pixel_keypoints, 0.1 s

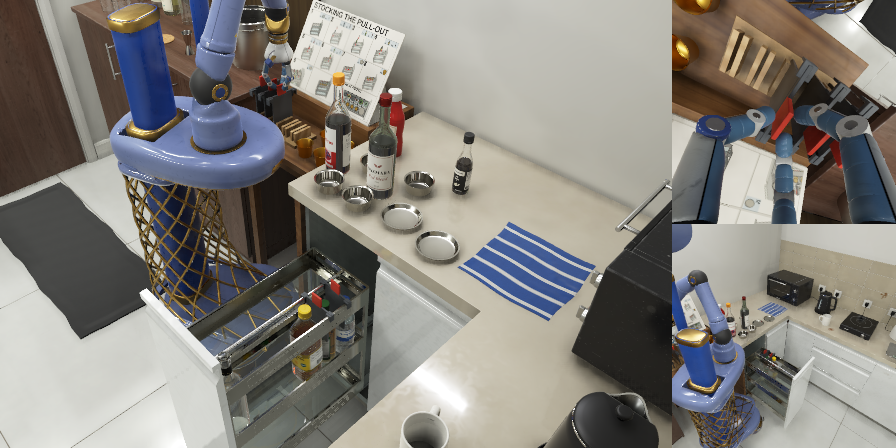R -182 -458 1937, -1 76 65, -70 -47 53, 23, tips 0 -19 146, 17 10 146, -18 10 146. Base. Camera 1480, 1 -76 -65

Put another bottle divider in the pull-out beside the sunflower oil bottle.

R442241502447295503441290500t500505500i496498500m503498500 B500500500
